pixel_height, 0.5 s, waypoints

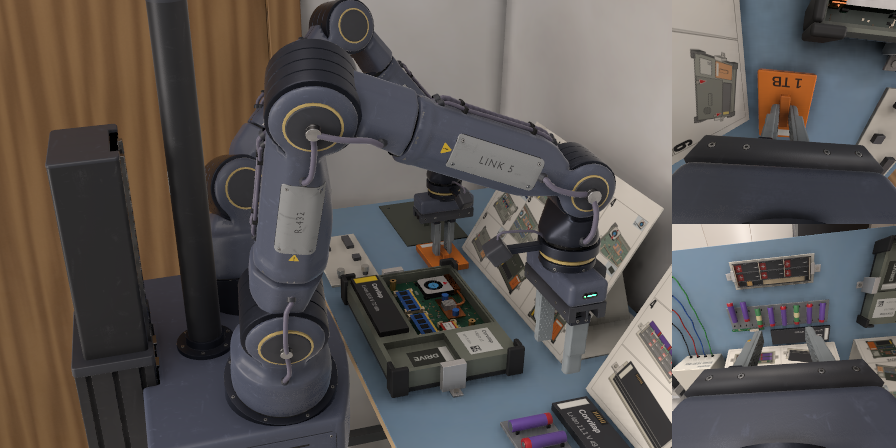R 254 602 849, 0 100 0, -25 0 97, 60. L 193 818 1506, 0 100 0, -97 0 -25, 13. Base. Camera 845, -1 45 89, 100 3 0

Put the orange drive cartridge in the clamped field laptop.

R556346242 L441219100500510500487 B500500500
